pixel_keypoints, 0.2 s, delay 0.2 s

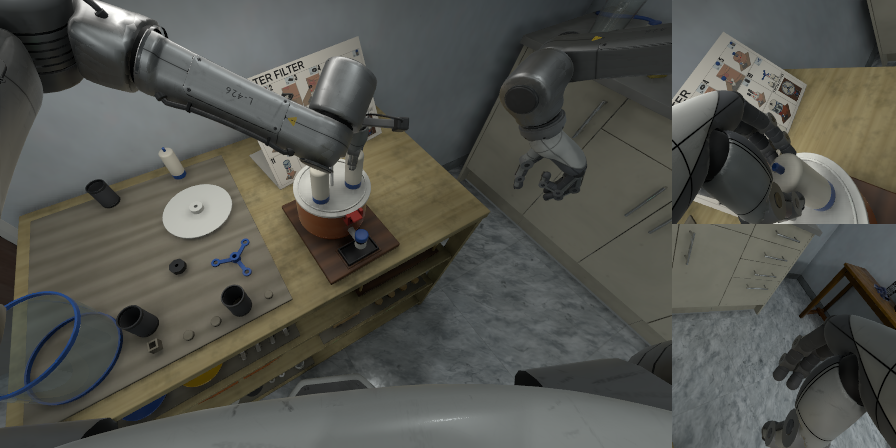R 418 -78 607, 0 57 82, 91 34 -24, 42, tips 14 22 134, 26 79 135, 7 80 135, -11 44 71. L 39 -145 619, 0 57 82, -12 82 -56, 32, tips 15 -27 134, 26 -75 135, 7 -75 135, -11 -44 64. Base. Head -6 56. Camera 664, 0 -56 -83

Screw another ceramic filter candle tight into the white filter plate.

R734375500679436501714451499t500500500m500500500r500500500 L520322501507407507527389495t500501500i500499500m500499500r500500501 B500500500 E500500
